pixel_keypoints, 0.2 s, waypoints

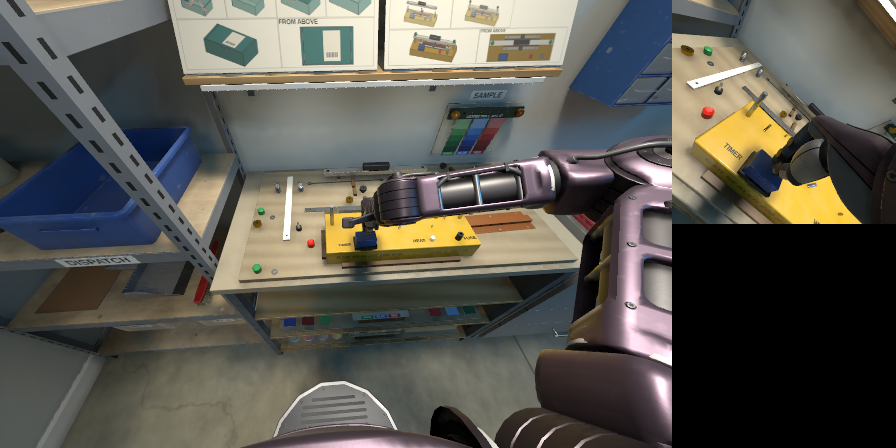R 74 12 531, 0 66 75, -11 -75 66, 0, tips 11 33 104, 18 42 105, 4 41 104, -11 42 102, -23 44 92. Base. Camera 544, 0 -66 -75

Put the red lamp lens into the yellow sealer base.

R535447501533525466527489534t501456499i496546499m500494460r502491456l507488462 B500500500
